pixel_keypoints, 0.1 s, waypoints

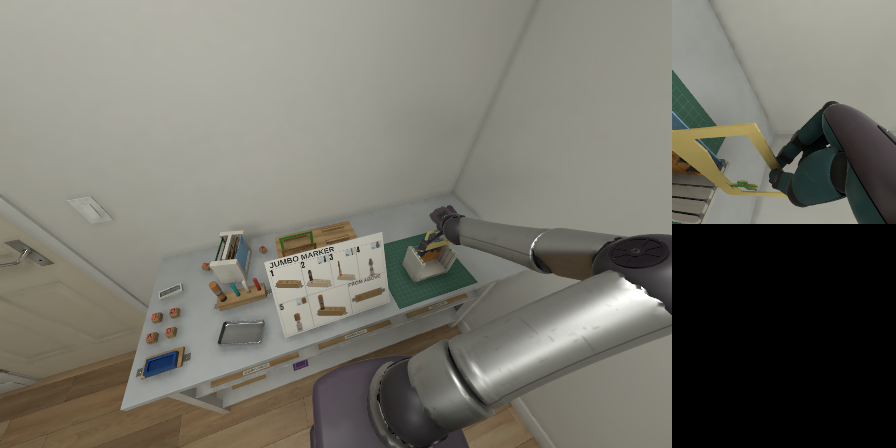R 395 13 823, 56 36 75, -30 -75 58, 0, tips 15 38 124, 17 52 125, 6 43 68, -10 40 61, -21 39 56. Base. Camera 857, 0 -71 -70

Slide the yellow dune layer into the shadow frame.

R597491517605512517602505517t501504499i501495498m500500501r500500500l500501500 B500500500
